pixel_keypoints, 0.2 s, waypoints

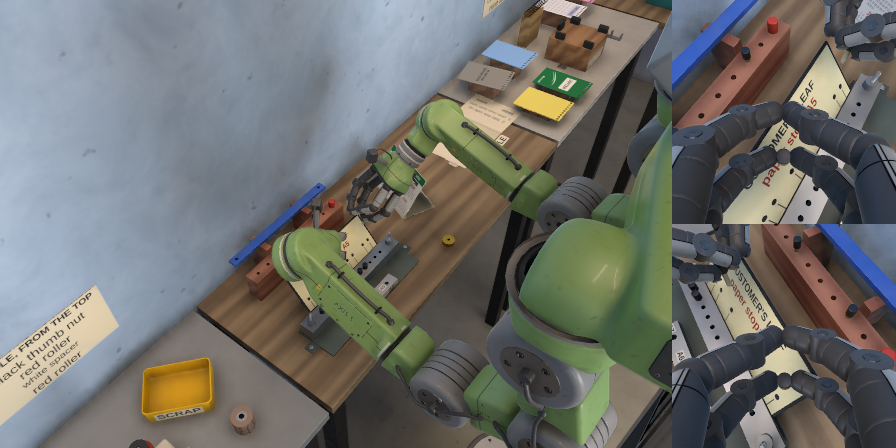R 49 -29 1286, -62 69 37, -38 -68 63, 0, tips 18 -7 146, 18 6 146, -18 12 147, -18 -12 147. L -22 38 1230, 13 -5 99, 99 8 -13, 0, tips 18 5 146, 18 -8 146, -18 -12 147, -18 12 147. Base. Camera 1078, -5 -67 -74

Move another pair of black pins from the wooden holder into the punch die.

R576456515541520514537511514t500502499i500497499m500493497r500507497 L500576517511565516501564515t500497499i500504499m500506498r500494498 B500501500
